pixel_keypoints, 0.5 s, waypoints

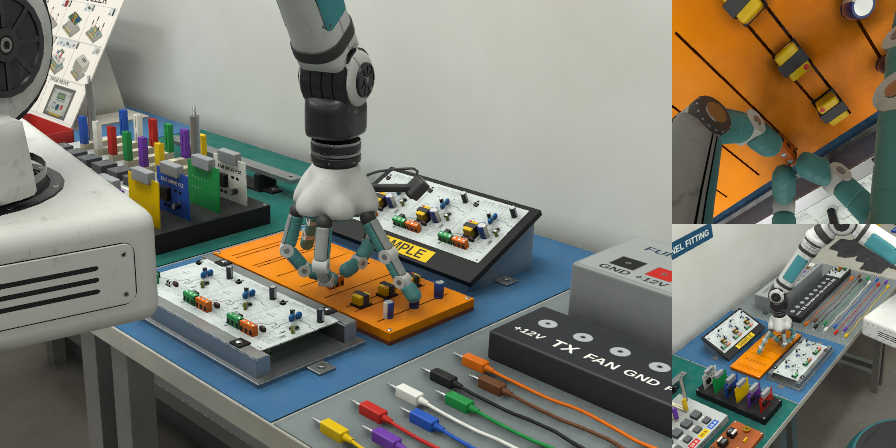R -1 68 1216, -1 94 33, -79 20 -58, 17, tips 0 -16 132, 105 -34 136, 10 14 133, -10 13 132, -106 -35 135. Base. Camera 488, 1 -94 -33

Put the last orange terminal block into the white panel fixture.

R457417495471556490445560499t500501499i504499496m499498499r501499499l499500499 B500500500
